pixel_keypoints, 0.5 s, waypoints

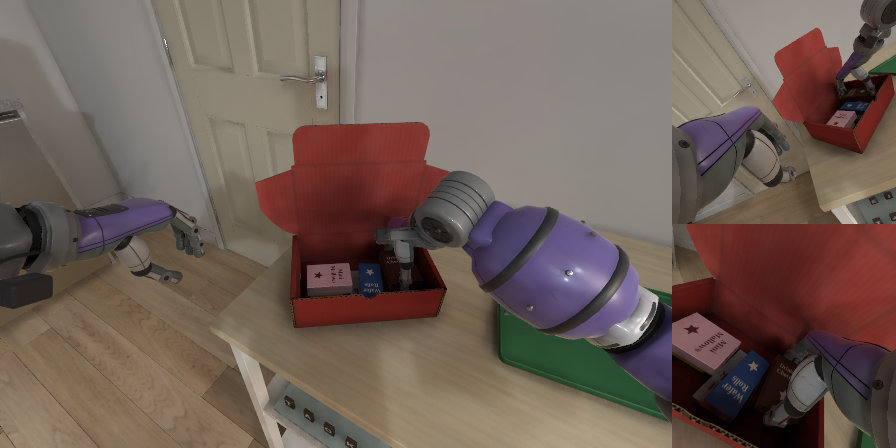R 114 79 544, 0 81 59, -9 -59 80, 82, tips 15 0 125, 21 99 126, 4 96 126, -12 97 122. L -211 52 407, 19 61 77, -39 77 -51, 26, tips 15 -26 125, 21 -67 125, 4 -67 125, -12 -68 121. Base. Camera 1197, 0 -80 -60

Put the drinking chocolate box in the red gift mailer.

R568490513566597517553542507t500499500i500501500m500501500r500501500 L283469501t501500500i500500500m500500500r500500500 B500500500
